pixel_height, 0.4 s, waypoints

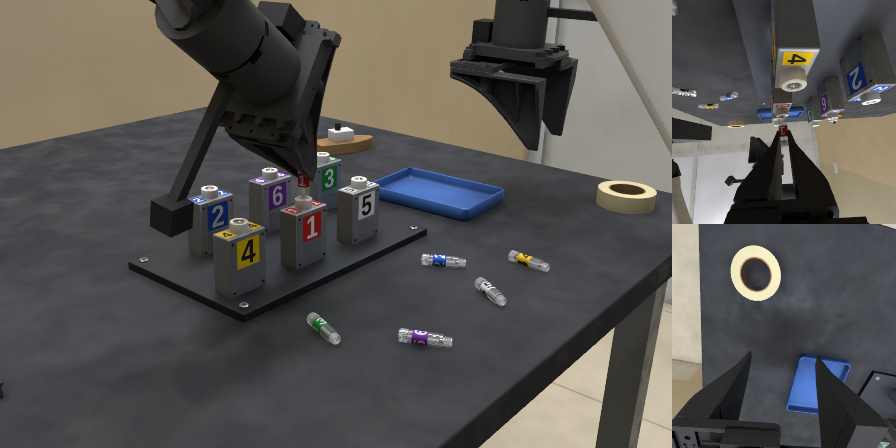R 234 216 845, -2 100 1, -55 0 -83, 75. L -26 200 644, 43 58 69, -85 0 53, 9. Camera 295, 1 36 93, 100 -2 0

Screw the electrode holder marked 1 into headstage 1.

R545131079 L303166097502535500514
